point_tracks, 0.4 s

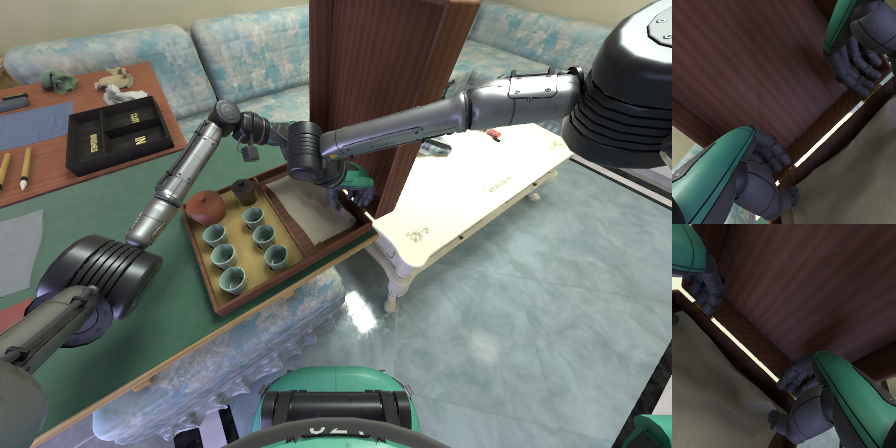R 21 -53 522, -1 59 81, 73 -55 41, 31, tips 15 25 124, 21 68 125, 4 73 126, -13 69 122, -28 71 109. L -74 -170 608, 29 41 87, -87 49 5, 28, tips 15 -25 124, 21 -69 125, 4 -68 125, -12 -69 122, -28 -71 110. Base. Head 0 42. Camera 1215, 0 -59 -81
0: (346.4, 157.8, 0.425)
1: (336.2, 205.8, 0.512)
2: (351.6, 194.7, 0.532)
3: (0.015, 0.025, 0.124)
4: (0.021, 0.068, 0.125)
5: (0.004, 0.073, 0.126)
6: (-0.013, 0.069, 0.122)
7: (-0.028, 0.071, 0.109)
10: (286.8, 125.3, 0.504)
11: (300.0, 164.7, 0.609)
12: (315.4, 155.6, 0.606)
13: (0.015, -0.025, 0.124)
14: (0.021, -0.069, 0.125)
15: (0.004, -0.068, 0.125)
16: (-0.012, -0.069, 0.122)
17: (-0.028, -0.071, 0.110)
base: (0.000, 0.000, 0.000)
head: (-0.001, 0.734)

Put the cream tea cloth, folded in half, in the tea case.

0: (341.1, 148.3, 0.397)
1: (331.6, 200.6, 0.485)
2: (347.5, 189.5, 0.504)
4: (0.021, 0.069, 0.125)
5: (0.004, 0.069, 0.125)
7: (-0.028, 0.070, 0.109)
10: (281.0, 113.3, 0.478)
11: (292.6, 158.2, 0.581)
12: (309.4, 149.6, 0.581)
13: (0.014, -0.025, 0.124)
15: (0.004, -0.069, 0.126)
head: (0.001, 0.734)
